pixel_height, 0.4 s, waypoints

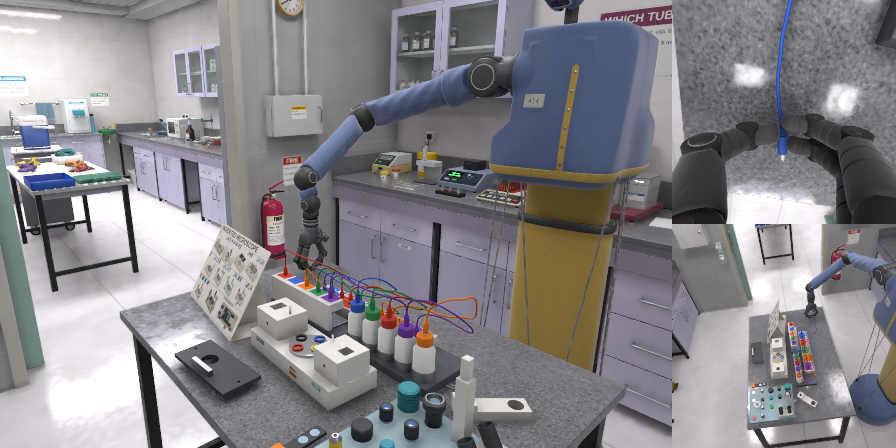R -99 663 1713, 0 100 0, -68 0 -74, 4, tips 0 -16 158, 15 6 160, -15 14 161. Base. Camera 690, 0 27 96, 100 1 0

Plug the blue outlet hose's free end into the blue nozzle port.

R308252115490527491496t500505499i500497498m500494498 B500500500
